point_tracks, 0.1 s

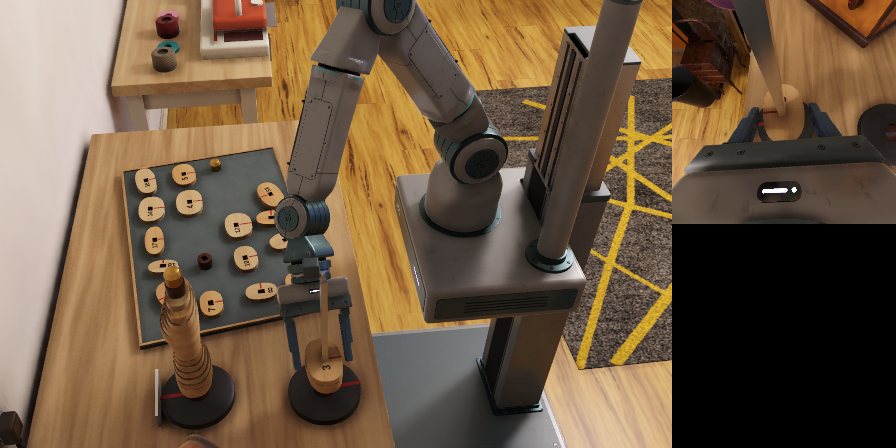R -21 210 1138, 15 99 -3, -98 14 -16, 71. Base. Camera 1014, 1 -74 -67
0: (310.6, 281.0, 1.142)
1: (349.8, 351.7, 1.145)
2: (293.1, 361.4, 1.131)
base: (0.000, 0.000, 0.000)

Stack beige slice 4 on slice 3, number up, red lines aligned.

0: (309.4, 274.9, 1.144)
1: (348.5, 345.4, 1.147)
2: (291.9, 355.0, 1.133)
